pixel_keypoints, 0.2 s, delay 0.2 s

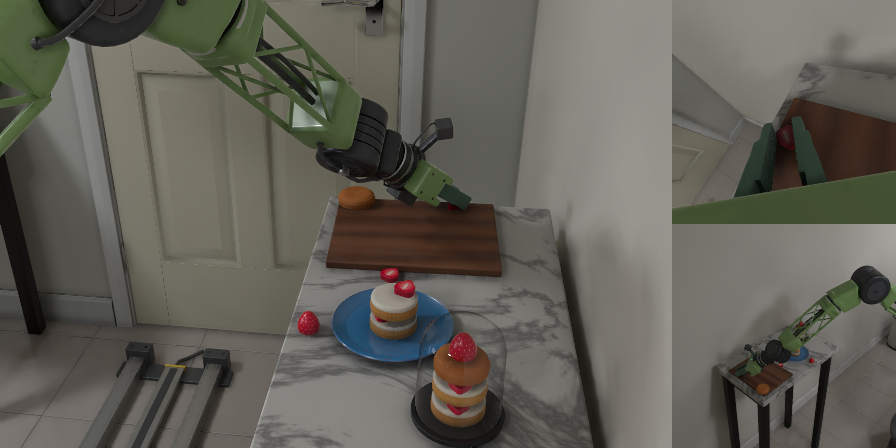R 195 -38 1226, 71 33 62, 46 44 -77, 22. Base. Camera 604, -1 -87 -50

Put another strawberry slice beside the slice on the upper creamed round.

R568405472614443473627458475 B500500500
